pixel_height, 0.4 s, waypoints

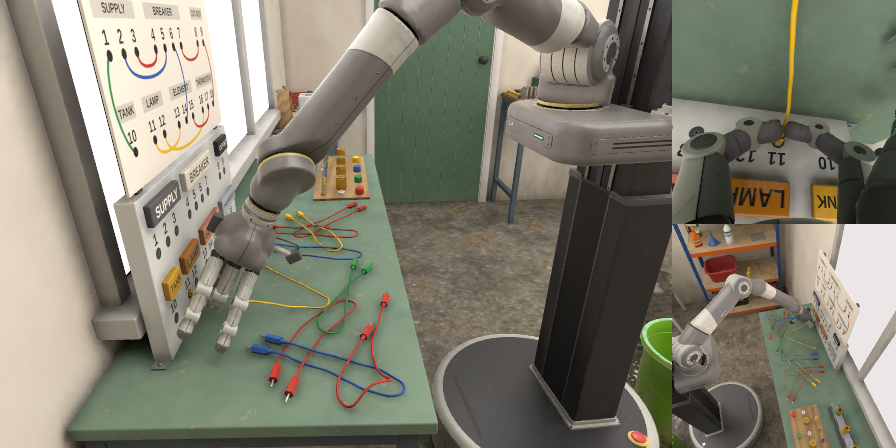R -236 434 663, -54 84 -2, 10 4 -99, 1, tips 0 -13 158, 30 125 157, 0 11 160, -30 124 157. Camera 479, -2 41 91, 100 4 0

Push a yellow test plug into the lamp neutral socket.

R204295045500500500499t500503498i500498502m500494497r500498502
